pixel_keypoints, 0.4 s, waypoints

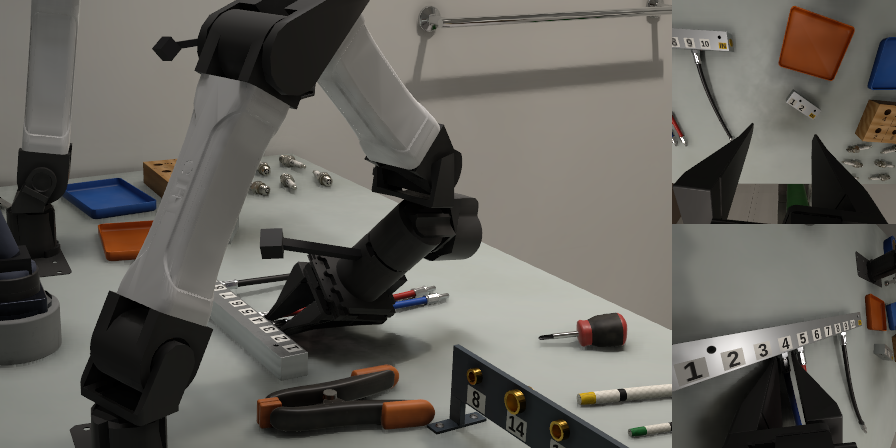R -62 106 1194, -60 58 55, -35 -81 46, 19. L -136 -119 1450, -3 95 31, -34 -30 89, 75. Camera 1278, 2 -95 -30

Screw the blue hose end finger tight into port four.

R510564495444660503437634495 L394224500386350500404375500
